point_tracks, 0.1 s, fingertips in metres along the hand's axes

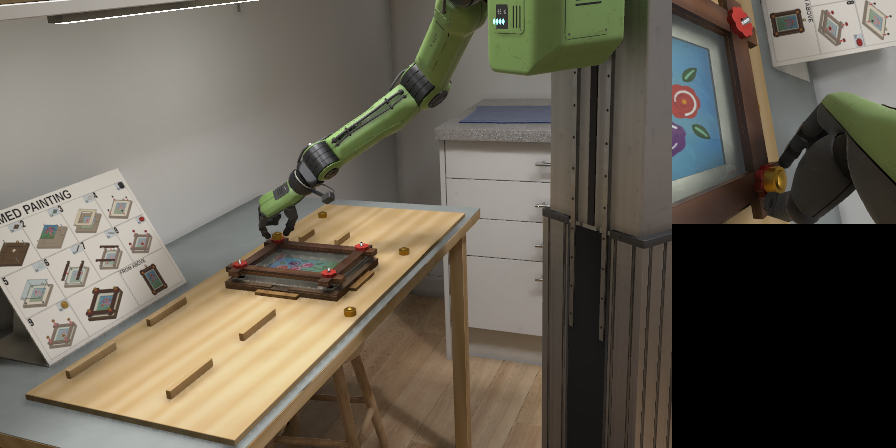R -138 21 1857, -5 69 72, -97 14 -19, 15, tips 15 25 124, 15 68 126, 7 43 73, -10 40 65. Base. Camera 648, -7 -95 -30
0: (275.5, 195.0, 1.771)
1: (283.3, 230.7, 1.861)
2: (268.4, 232.8, 1.854)
3 thumb: (0.015, 0.025, 0.124)
4 index: (0.015, 0.068, 0.126)
5 middle: (0.007, 0.043, 0.073)
6 ring: (-0.010, 0.040, 0.065)
base: (0.000, 0.000, 0.000)

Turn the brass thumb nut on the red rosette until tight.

0: (289.1, 197.4, 1.776)
1: (282.5, 230.3, 1.869)
2: (269.7, 233.9, 1.849)
5 middle: (0.007, 0.043, 0.074)
